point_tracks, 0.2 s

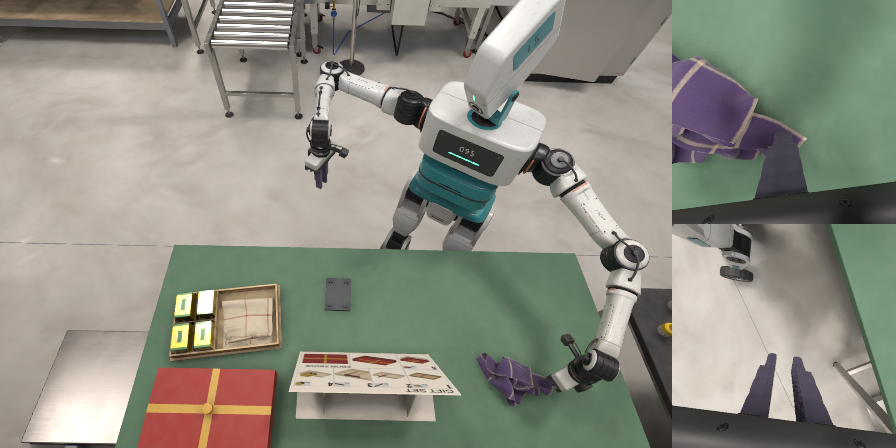R -54 -156 1335, -2 53 85, -53 71 -46, 22. L 668 499 1125, -2 54 84, 92 -32 23, 0. Base. Camera 2017, 2 -53 -84
0: (320.1, 159.3, 1.234)
1: (323.5, 177.7, 1.345)
2: (317.4, 184.9, 1.325)
10: (568.7, 374.1, 1.024)
11: (549.3, 379.7, 1.127)
12: (544.3, 382.4, 1.123)
base: (0.000, 0.000, 0.000)

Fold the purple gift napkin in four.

0: (320.1, 159.5, 1.233)
1: (323.6, 177.8, 1.344)
2: (317.4, 185.1, 1.325)
10: (566.9, 375.0, 1.026)
11: (547.9, 380.4, 1.130)
12: (542.9, 383.0, 1.125)
